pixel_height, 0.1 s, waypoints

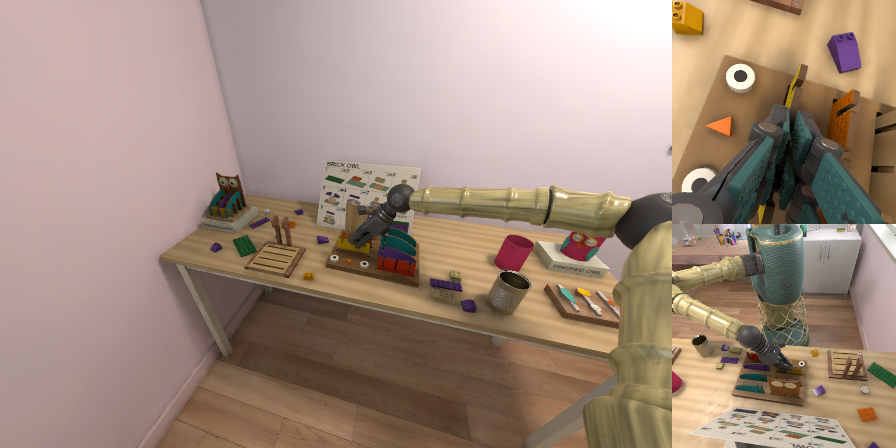R 73 490 652, -54 82 16, 29 1 96, 5. Base. Head -8 33. Camera 571, 0 54 84, 100 0 0

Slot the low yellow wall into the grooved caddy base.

R345233118500499500495 B500500500 E503502
